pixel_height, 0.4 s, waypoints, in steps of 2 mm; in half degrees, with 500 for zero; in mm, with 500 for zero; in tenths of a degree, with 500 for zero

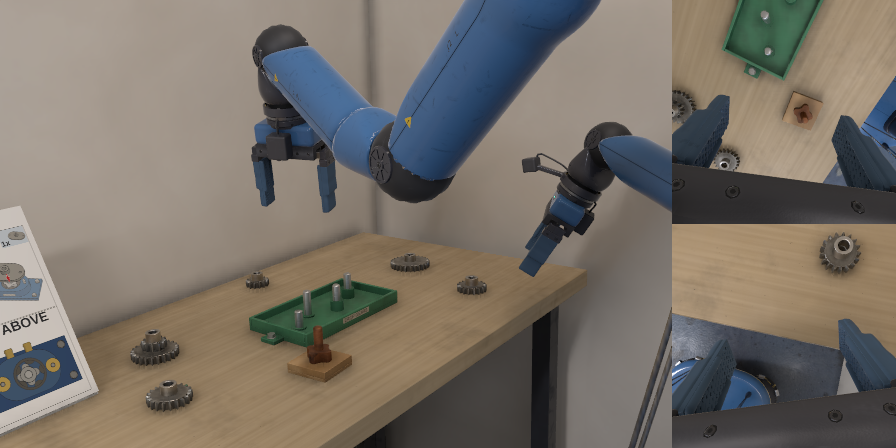R 316 391 1229, -47 86 21, 33 -5 94, 94. L -71 246 1119, 3 99 17, 91 4 -42, 94. Base. Camera 1375, -1 25 97, 100 5 0

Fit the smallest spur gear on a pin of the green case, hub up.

R532255492 L297198564 B563489472
